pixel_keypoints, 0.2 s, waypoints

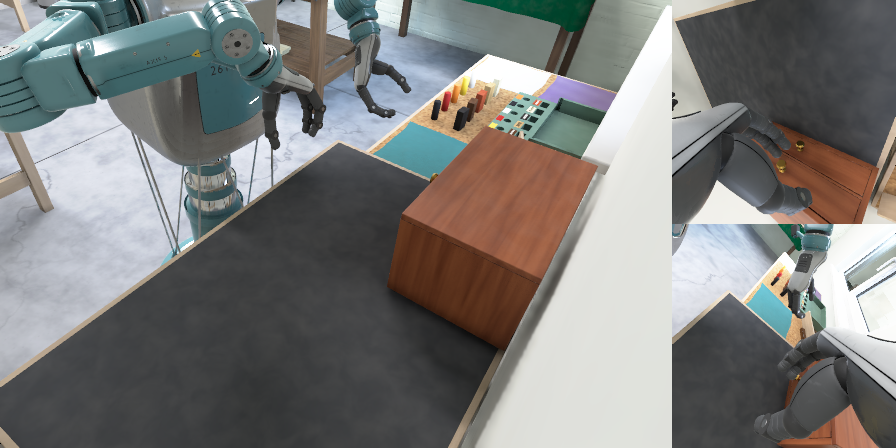R -75 -155 810, 1 79 61, 71 -43 55, 59, tips 15 10 124, 21 83 125, 4 84 125. L 129 -265 1006, 78 59 20, 56 -81 17, 52, tips 15 -13 124, 21 -80 125, 4 -80 125. Base. Camera 687, 6 -74 -67

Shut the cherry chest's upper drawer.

done
